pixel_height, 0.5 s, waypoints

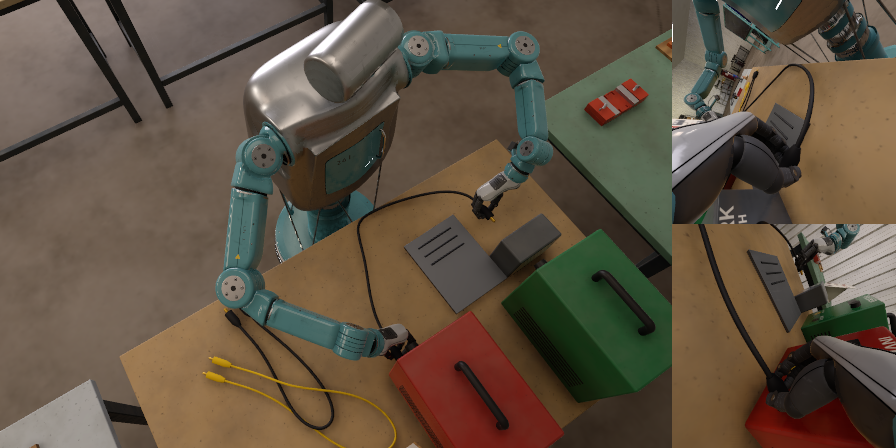R 138 1269 219, 21 92 -32, 83 0 55, 16, tips 17 30 124, 25 61 126, 4 62 125. L 415 1268 618, 10 96 -26, 93 0 37, 18, tips 18 -33 123, 19 -67 124, 5 -64 126. Base. Camera 1334, -1 91 41, 100 1 0

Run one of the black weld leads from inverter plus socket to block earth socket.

R396351065501500500488t500499500i500500500m500500500 L491213065505507501485t496483494i500510497m501509496 B500500500
